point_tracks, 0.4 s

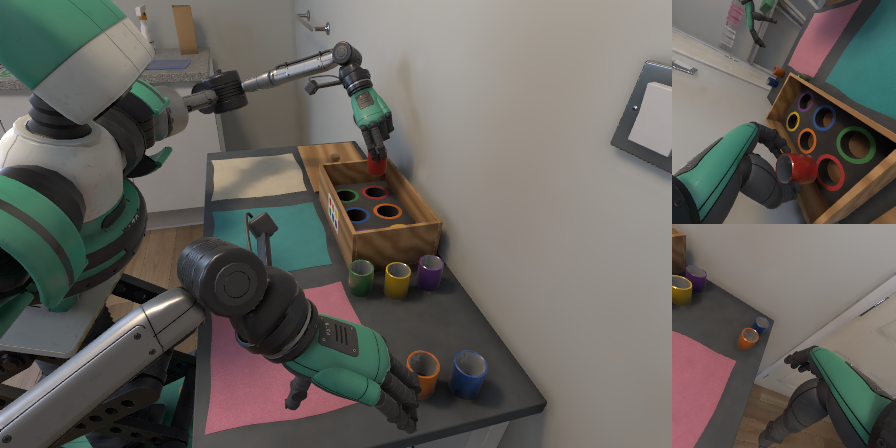R 13 188 424, -2 82 57, 100 -2 5, 96, tips 15 -12 123, 21 106 124, 4 106 125, -13 107 122, -28 104 102. L 94 -170 916, 35 74 57, -13 -56 81, 39, tips 15 -18 124, 24 -72 125, 6 -73 125, -10 -42 56, -22 -41 51. Base. Camera 1312, 2 -82 -56
0: (351.2, 321.1, 0.357)
1: (292.9, 399.0, 0.421)
2: (399.8, 394.8, 0.427)
3: (0.015, -0.012, 0.123)
4: (0.021, 0.106, 0.124)
5: (0.004, 0.106, 0.125)
6: (-0.013, 0.107, 0.122)
7: (-0.028, 0.104, 0.102)
10: (359.0, 103.2, 0.847)
11: (372.6, 145.2, 0.940)
12: (378.1, 155.6, 0.892)
13: (0.015, -0.018, 0.124)
14: (0.024, -0.072, 0.125)
15: (0.006, -0.073, 0.125)
16: (-0.010, -0.042, 0.056)
17: (-0.022, -0.041, 0.051)
base: (0.000, 0.000, 0.000)

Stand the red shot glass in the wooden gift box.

0: (351.0, 321.1, 0.356)
1: (292.9, 399.1, 0.421)
2: (399.8, 394.8, 0.427)
10: (358.5, 119.8, 0.875)
11: (372.4, 160.3, 0.961)
12: (376.3, 168.4, 0.925)
13: (0.016, -0.036, 0.121)
14: (0.023, -0.064, 0.124)
15: (0.006, -0.064, 0.123)
16: (-0.011, -0.042, 0.056)
17: (-0.021, -0.041, 0.051)
